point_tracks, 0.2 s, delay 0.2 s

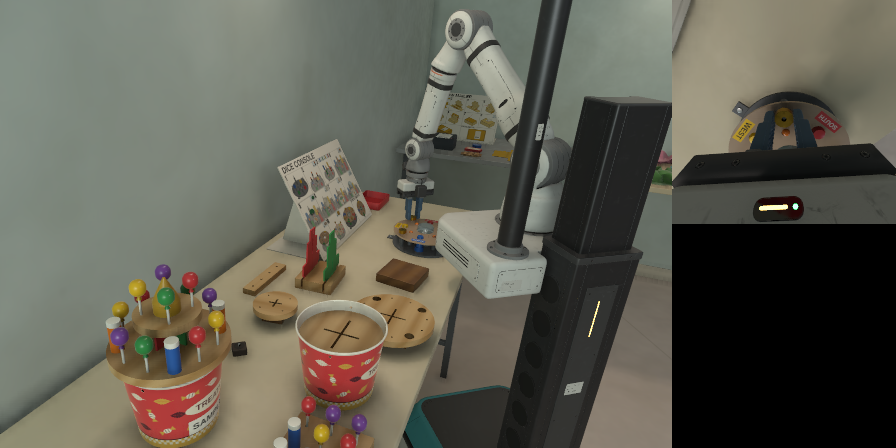R 254 -29 1577, -3 92 39, 94 -11 33, 24. Base. Camera 642, 4 -92 -39
0: (415.3, 179.4, 1.530)
1: (405.8, 214.8, 1.569)
2: (417.6, 213.5, 1.584)
base: (0.000, 0.000, 0.000)

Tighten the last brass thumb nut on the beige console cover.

0: (414.9, 179.3, 1.531)
1: (408.9, 213.5, 1.582)
2: (414.4, 214.8, 1.572)
